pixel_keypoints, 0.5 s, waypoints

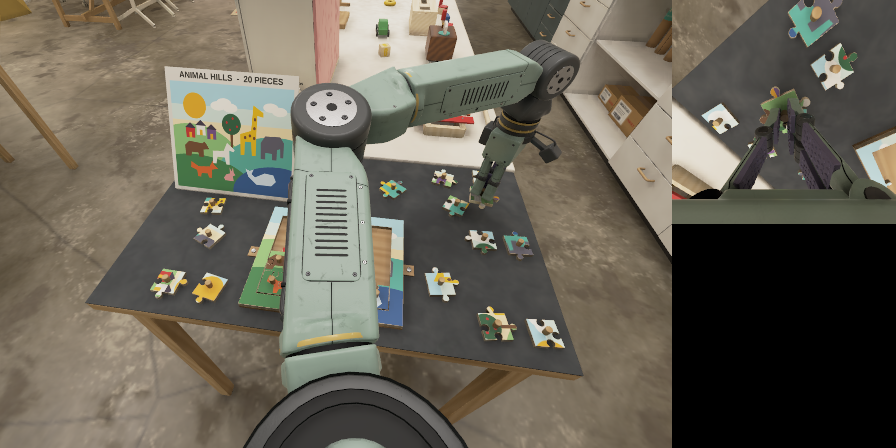R 319 -77 671, 0 65 76, -67 56 -48, 8. Base. Camera 529, 0 -66 -75

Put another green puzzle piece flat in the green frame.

R605398434589466442589477442 B500500500
